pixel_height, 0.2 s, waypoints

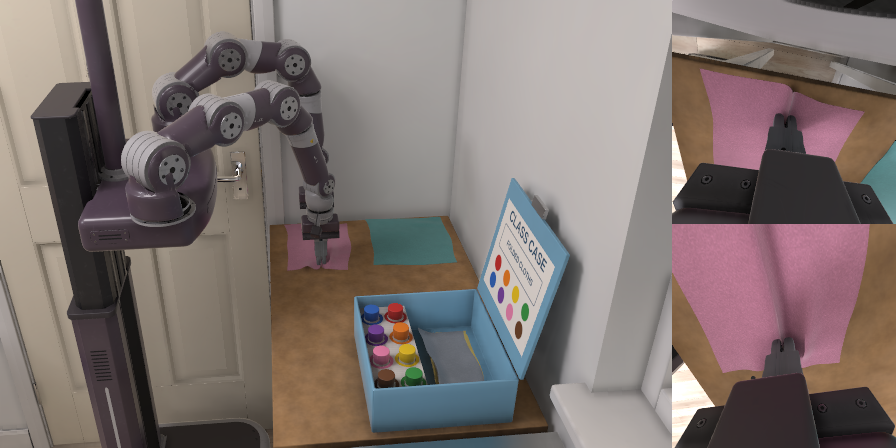R -49 994 1578, 0 100 0, 100 0 9, 2. L -63 995 1749, 1 100 0, 100 -1 9, 2. Base. Camera 1009, 0 49 87, 100 1 0

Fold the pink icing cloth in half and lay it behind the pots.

R320252033500501500503 L316220033500500500498 B500501500
